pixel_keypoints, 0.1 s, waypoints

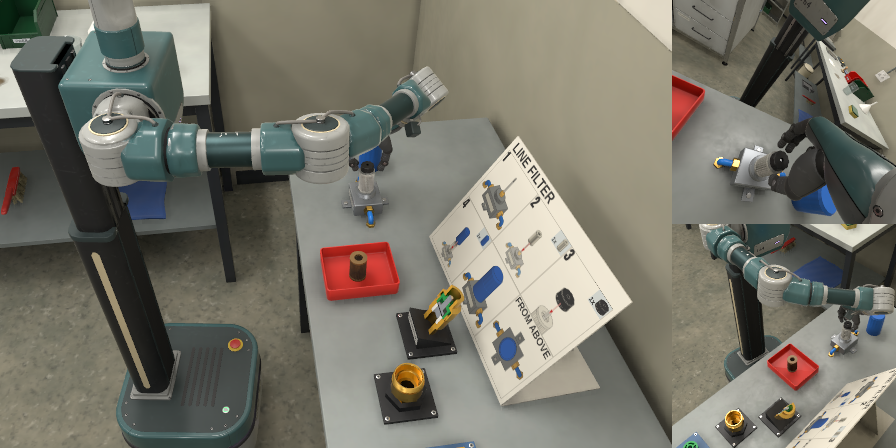R 72 -134 1342, -1 70 71, -99 -10 8, 41, tips 15 19 125, 24 75 126, 6 75 125, -10 41 61, -22 40 55. Base. Camera 968, 1 -71 -70

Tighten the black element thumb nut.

R534344501541406507520414492t500499500m500499500r500499504l501500503 B500500500
